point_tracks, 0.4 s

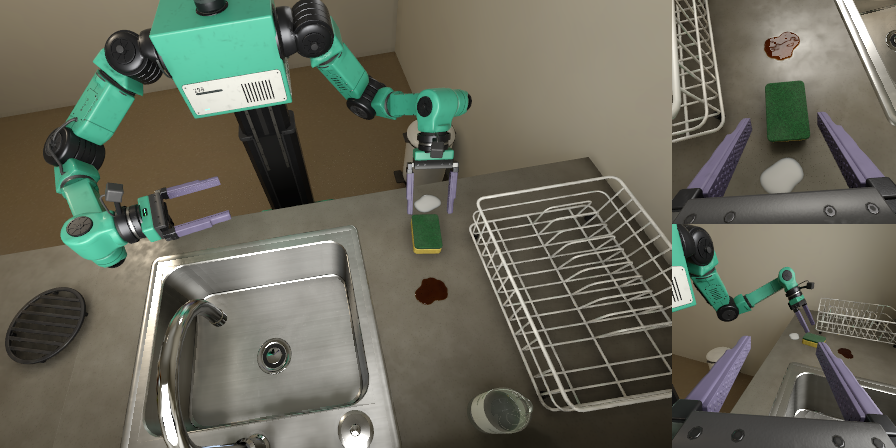R -230 -50 662, 92 -31 25, 40 77 -50, 80. L 220 -37 794, 5 92 38, -100 2 9, 80. Camera 1659, -9 -53 -84
0: (152.9, 216.4, 0.632)
1: (211.9, 179.5, 0.687)
2: (223.6, 217.1, 0.637)
10: (431.6, 156.2, 0.748)
11: (407.1, 207.8, 0.799)
12: (450.7, 206.7, 0.789)

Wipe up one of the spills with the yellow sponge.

0: (153.0, 216.4, 0.632)
1: (212.0, 179.5, 0.687)
2: (223.7, 217.1, 0.637)
10: (429.5, 169.0, 0.763)
11: (405.6, 218.8, 0.813)
12: (448.4, 217.9, 0.804)
